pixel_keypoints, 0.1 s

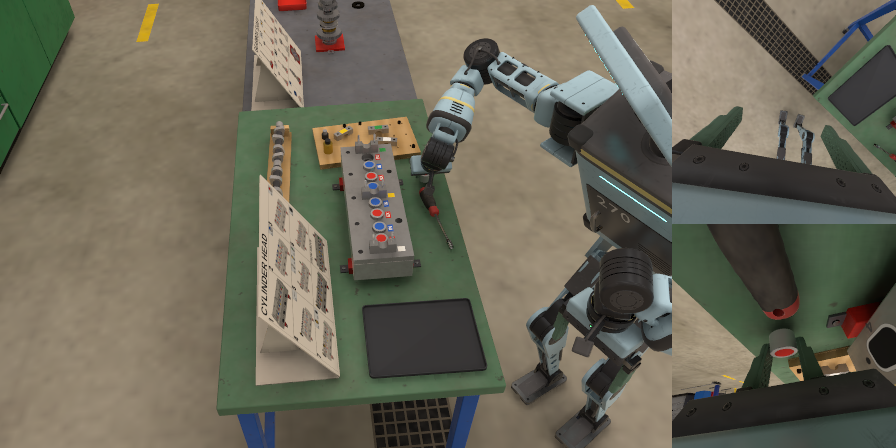R 266 -152 1786, -2 17 99, -100 8 -3, 34. L 419 224 997, 4 69 72, -54 -59 59, 110. Base. Camera 1229, -4 -69 -72

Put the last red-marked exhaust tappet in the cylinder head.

R594411502591425502584425502 L769636500
